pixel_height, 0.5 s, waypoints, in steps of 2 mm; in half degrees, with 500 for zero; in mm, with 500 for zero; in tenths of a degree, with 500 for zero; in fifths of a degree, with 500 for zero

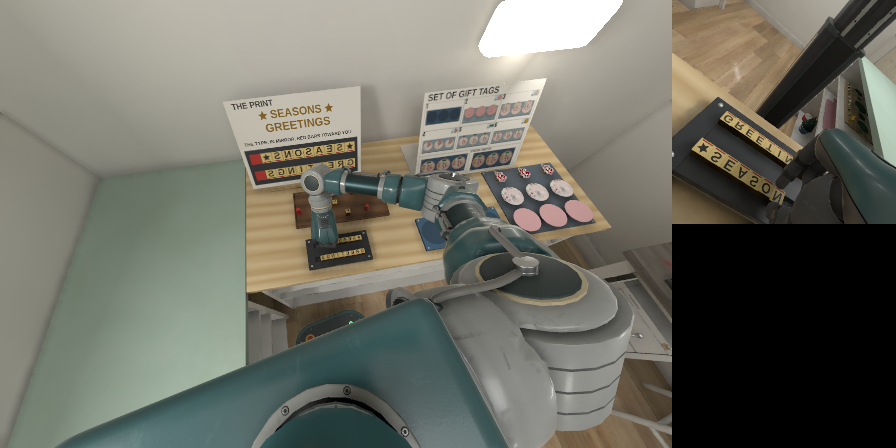R -17 683 270, 1 100 1, 16 1 -99, 8, tips 15 30 124, 16 61 126, 7 45 62, -10 42 56, -22 41 51. Base. Head -20 64. Camera 1521, 0 90 44, 100 0 0

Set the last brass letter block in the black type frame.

R340212432500560500510t500493500i499509499m500499506r500498509l501498505
